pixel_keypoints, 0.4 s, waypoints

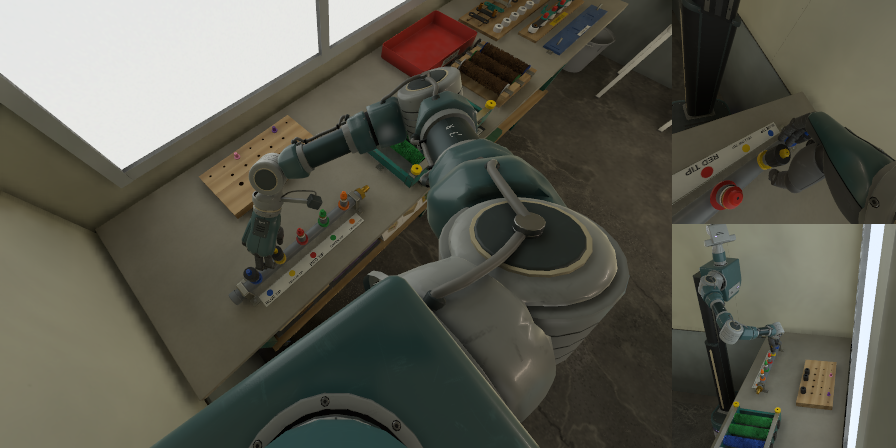R -155 71 672, -2 40 92, -32 87 -38, 45, tips 15 17 125, 24 77 126, 6 77 125, -10 40 66, -21 39 60. Base. Head -34 66. Camera 754, 0 -40 -91

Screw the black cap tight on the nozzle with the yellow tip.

R428515501433524500445559500t500500500i500500500m500500500r500500500l500500500 B500500500
